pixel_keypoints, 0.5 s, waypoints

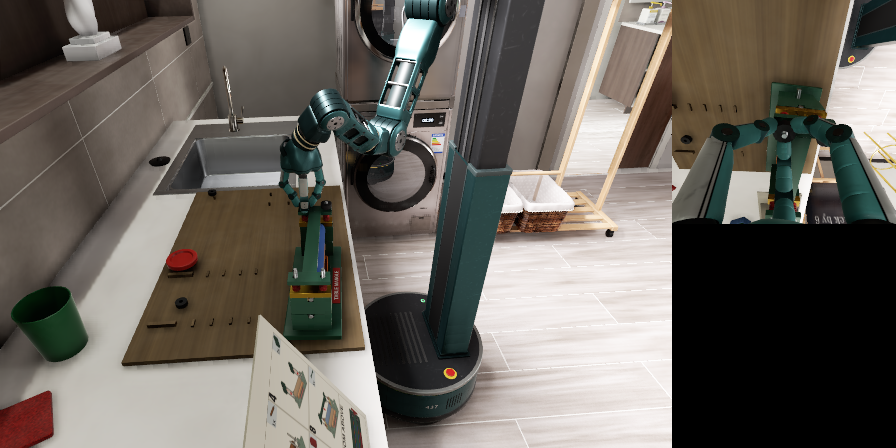R -76 -50 964, 1 83 55, 92 21 -34, 19, tips 0 -17 152, 15 9 152, -16 9 152. Base. Camera 672, -2 -83 -56

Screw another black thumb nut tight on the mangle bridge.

R463397501462465499472469504t500507496i492496496m509495496 B500500500
